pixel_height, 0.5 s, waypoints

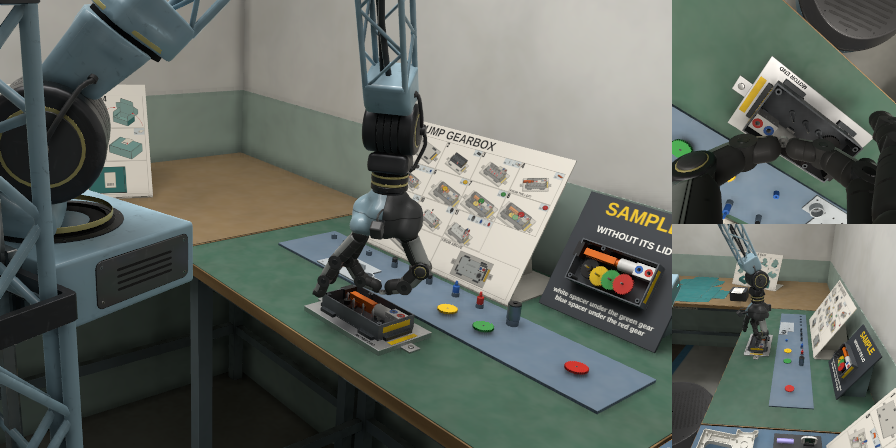R 106 505 1169, 2 100 0, -95 1 30, 4, tips 0 -15 158, 30 101 174, 0 12 160, -30 101 173. Camera 579, 2 32 95, 100 -5 0

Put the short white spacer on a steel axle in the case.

R363295057500500501496t500503498i500500500m500496498r500500500
